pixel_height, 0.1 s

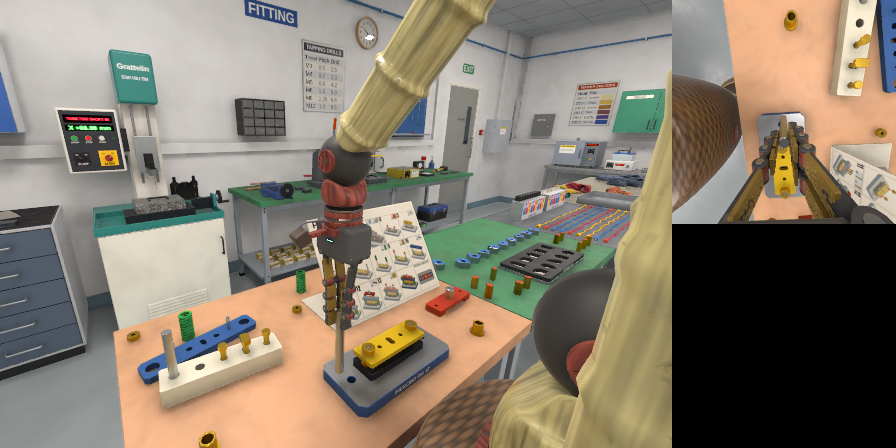R 12 320 475, -1 100 0, -59 0 81, 15. Base. Camera 496, 0 29 96, 100 -1 0

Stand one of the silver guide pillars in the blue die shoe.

R352318165501498499485 B500500500
